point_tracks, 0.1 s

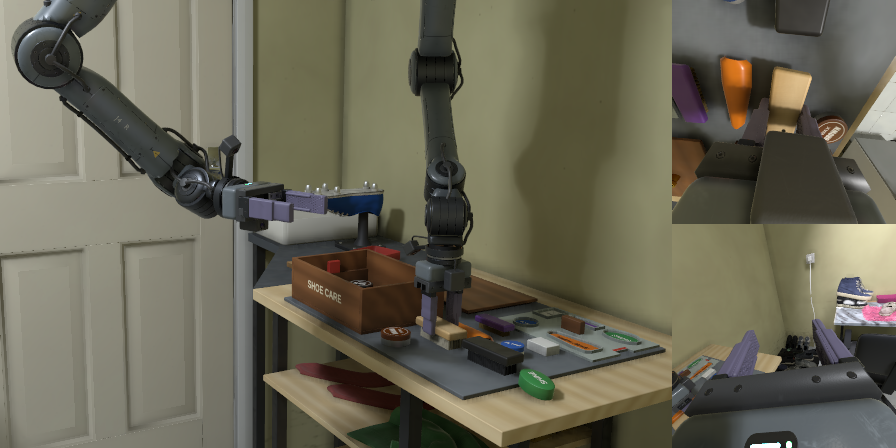R -50 -24 1272, 82 13 -55, -57 15 -81, 76. L 195 189 1571, -2 98 20, -89 7 -46, 41. Base. Camera 528, 2 -98 -20
0: (241.5, 198.2, 1.338)
1: (320.5, 203.0, 1.311)
2: (282.5, 211.6, 1.233)
10: (442.8, 261.8, 1.547)
11: (426.1, 326.3, 1.557)
12: (453.1, 322.2, 1.585)
base: (0.000, 0.000, 0.000)

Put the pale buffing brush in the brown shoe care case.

10: (443.1, 255.7, 1.545)
11: (429.2, 320.0, 1.558)
12: (450.6, 316.8, 1.580)
